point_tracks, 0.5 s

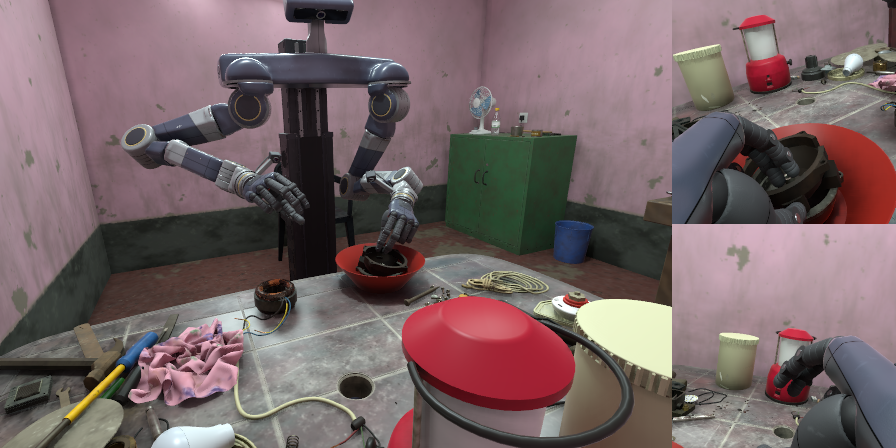R -73 -23 714, 72 68 -17, 13 -37 -92, 52, tips 15 13 124, 24 80 126, 7 80 125, -10 40 66, -22 39 59. L 106 55 839, -43 89 -13, -13 9 99, 21, tips 15 -29 124, 24 -65 125, 6 -64 125, -10 -41 66, -21 -40 59. Camera 369, -3 -96 -29
0: (257.9, 172.5, 0.735)
1: (297.9, 218.4, 0.747)
2: (299.2, 204.0, 0.681)
3: (0.015, 0.013, 0.124)
4: (0.024, 0.080, 0.126)
5: (0.007, 0.080, 0.125)
6: (-0.010, 0.040, 0.066)
7: (-0.022, 0.039, 0.059)
10: (401.0, 201.4, 0.855)
11: (378.1, 246.7, 0.859)
12: (382.5, 246.3, 0.819)
13: (0.015, -0.029, 0.124)
14: (0.024, -0.065, 0.125)
15: (0.006, -0.064, 0.125)
16: (-0.010, -0.041, 0.066)
17: (-0.021, -0.040, 0.059)

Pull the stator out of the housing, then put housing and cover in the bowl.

0: (257.9, 172.5, 0.735)
1: (297.9, 218.4, 0.747)
2: (299.2, 204.1, 0.681)
4: (0.024, 0.079, 0.126)
5: (0.006, 0.080, 0.125)
7: (-0.021, 0.039, 0.059)
10: (408.5, 179.9, 0.856)
11: (386.1, 225.7, 0.856)
12: (392.6, 223.1, 0.809)
13: (0.015, -0.026, 0.124)
14: (0.024, -0.067, 0.125)
15: (0.006, -0.068, 0.125)
16: (-0.010, -0.041, 0.065)
17: (-0.021, -0.039, 0.059)
